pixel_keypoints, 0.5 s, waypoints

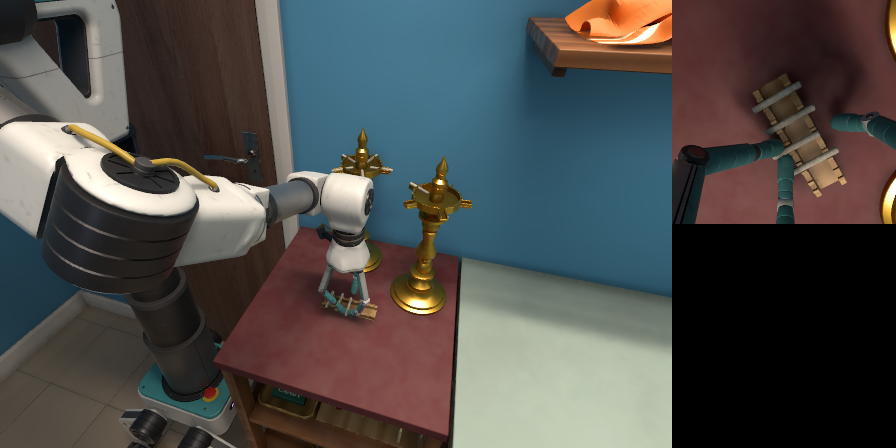R 24 188 775, 0 80 60, 98 -12 16, 35, tips 0 -7 200, 48 28 199, -7 6 200. Camera 638, -1 -80 -60

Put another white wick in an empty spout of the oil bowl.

R513553479504617480521610481t500505498i500500500m504492498
